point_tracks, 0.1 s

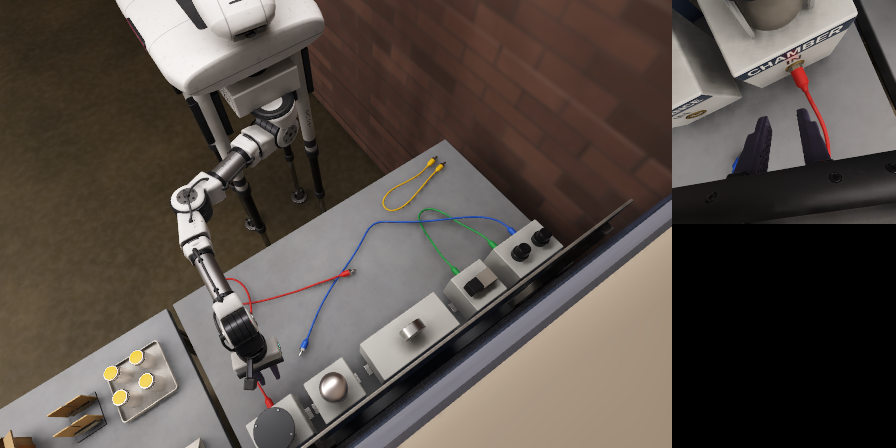R -169 388 1005, 18 73 66, -93 34 -13, 29. Base. Camera 1177, -5 -46 -89
0: (253.5, 351.1, 0.927)
1: (277.3, 372.0, 1.008)
2: (259.1, 379.5, 1.002)
base: (0.000, 0.000, 0.000)

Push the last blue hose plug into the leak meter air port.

0: (270.8, 333.2, 0.946)
1: (289.5, 357.7, 1.026)
2: (270.9, 360.4, 1.025)
